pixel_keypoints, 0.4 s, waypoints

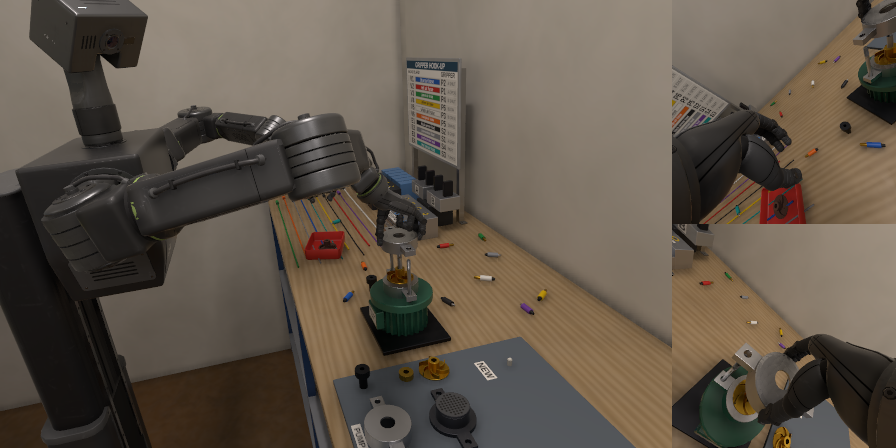R 131 28 934, 9 92 37, 97 -17 17, 69, tips 12 -1 105, 20 80 106, 5 80 105, -8 35 47, -18 35 42. L -38 -68 1160, 9 92 37, -97 17 -17, 32, tips 12 -17 104, 20 -61 105, 5 -62 105, -8 -34 56, -18 -33 50. Base. Camera 604, -9 -92 -37

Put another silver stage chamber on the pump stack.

R559445505544531505577522503t501528499i499487502m500484499r500500500l500500500 L479392500t500500500i500501500m500499500l499500500 B500500500
